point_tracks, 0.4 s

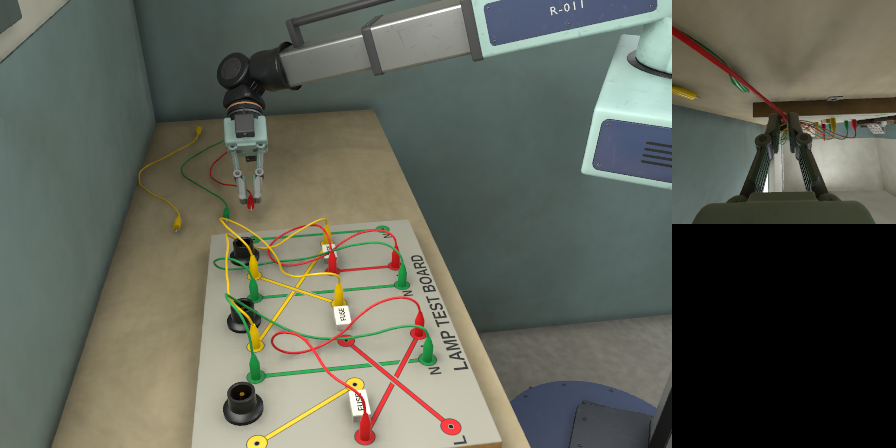R -145 -52 1035, 11 94 -33, 99 -8 9, 10. Base. Camera 528, -2 -85 -53
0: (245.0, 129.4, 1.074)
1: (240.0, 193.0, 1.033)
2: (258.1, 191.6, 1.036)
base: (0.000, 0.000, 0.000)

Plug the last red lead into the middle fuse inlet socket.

0: (256.3, 91.1, 0.908)
1: (261.8, 172.3, 0.912)
2: (275.0, 170.5, 0.916)
